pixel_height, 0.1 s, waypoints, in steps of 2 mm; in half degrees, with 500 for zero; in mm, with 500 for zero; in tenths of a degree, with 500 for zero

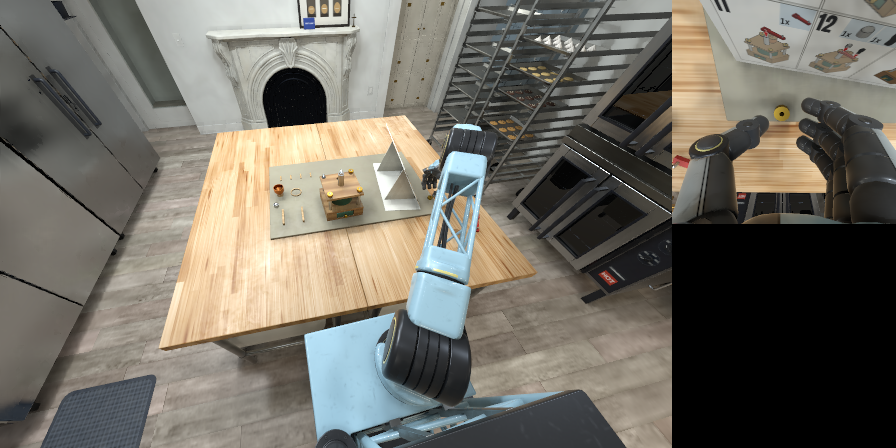R 520 812 908, 0 100 0, -16 -1 99, 40, tips 0 -33 176, 30 31 178, 0 31 178, -30 30 178. Base. Camera 1791, 0 77 64, 100 0 0

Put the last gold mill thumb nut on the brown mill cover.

R430195470500500500500t500500500i500500500m500500500r500499499 B500500500
